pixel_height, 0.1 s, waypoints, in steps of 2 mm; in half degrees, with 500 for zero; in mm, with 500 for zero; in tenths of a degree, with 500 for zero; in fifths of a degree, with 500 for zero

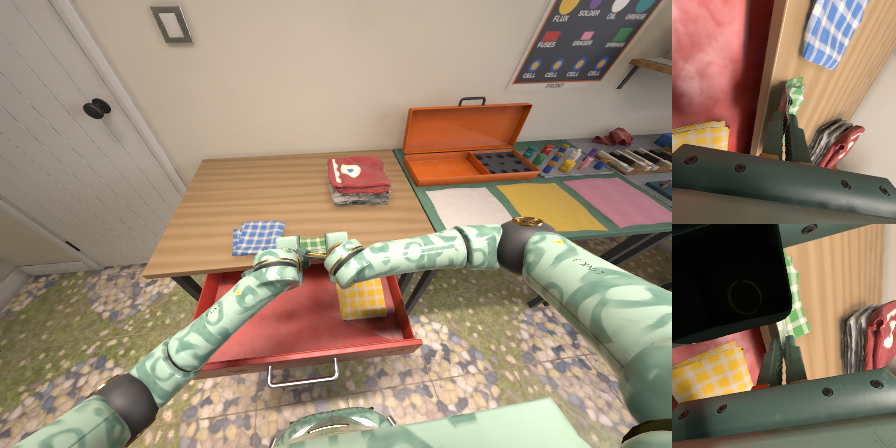R -14 506 353, -19 74 64, -10 -67 74, 6. L -103 505 344, 1 74 67, -9 -67 74, 5. Base. Head -8 48. Camera 1346, 0 74 67, 100 0 0

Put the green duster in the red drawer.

R330248429488500498501 L296251429488499498502 B500500500 E497503
